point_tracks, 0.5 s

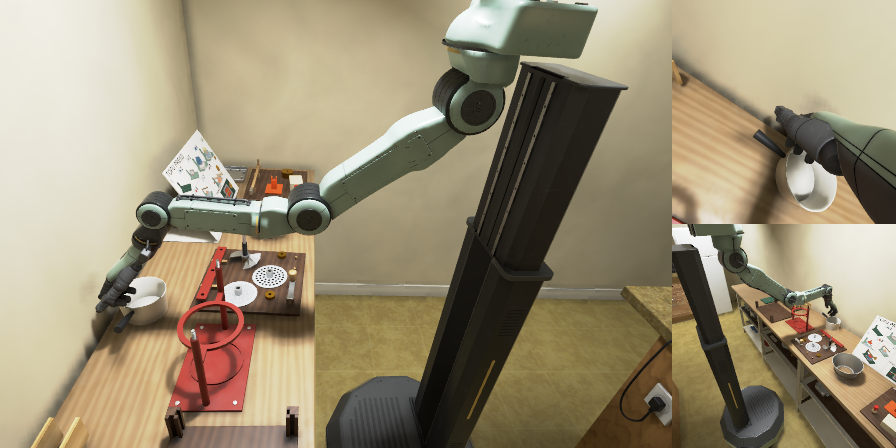R -485 197 956, 17 86 47, -98 16 6, 0, tips 79 115 95, 30 97 126, 6 101 133, -18 94 126. Base. Camera 809, 7 -84 -53
0: (121.2, 262.4, 0.900)
1: (145.9, 300.7, 0.956)
2: (138.3, 301.9, 0.957)
3: (0.079, 0.115, 0.095)
4: (0.030, 0.097, 0.126)
5: (0.006, 0.101, 0.133)
6: (-0.018, 0.094, 0.126)
base: (0.000, 0.000, 0.000)

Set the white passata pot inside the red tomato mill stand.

0: (121.2, 262.4, 0.899)
1: (145.9, 300.7, 0.956)
2: (138.3, 301.9, 0.957)
6: (-0.018, 0.095, 0.127)
base: (0.020, 0.000, 0.053)
